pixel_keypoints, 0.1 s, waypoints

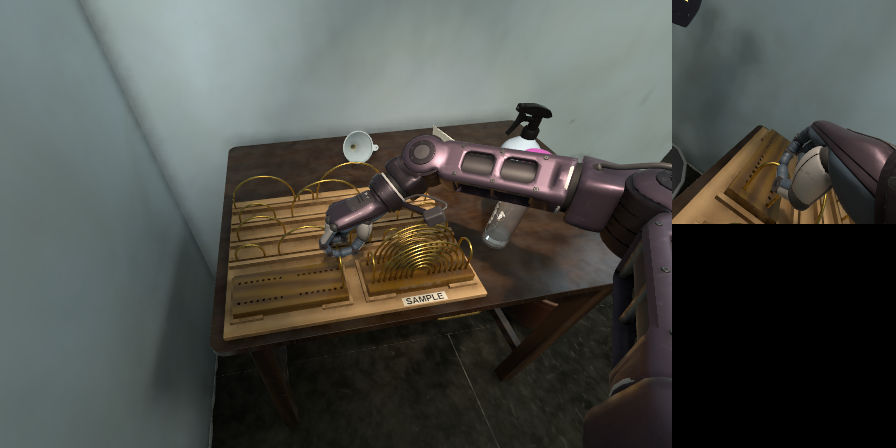R 3 53 514, -24 81 53, -94 -6 -33, 0, tips 15 34 90, 16 45 92, 5 37 52, -9 36 47, -18 35 43. Base. Head -12 46. Camera 1245, 0 -70 -72

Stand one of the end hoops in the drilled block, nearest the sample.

R521452499507547500495547500t502511493i502490493m500500500r500500500l501499501 B500500500 E500500
